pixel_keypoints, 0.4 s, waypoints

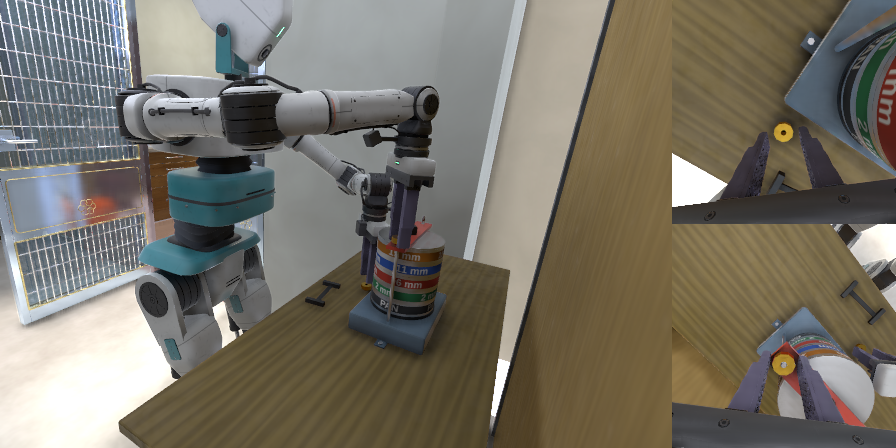R 129 29 695, -7 95 30, -18 -30 93, 38. L 90 144 963, -8 95 30, 23 31 -92, 42. Base. Camera 1224, 7 -95 -30

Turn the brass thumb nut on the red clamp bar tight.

R570433500564522526560517475 L535517501 B500500500
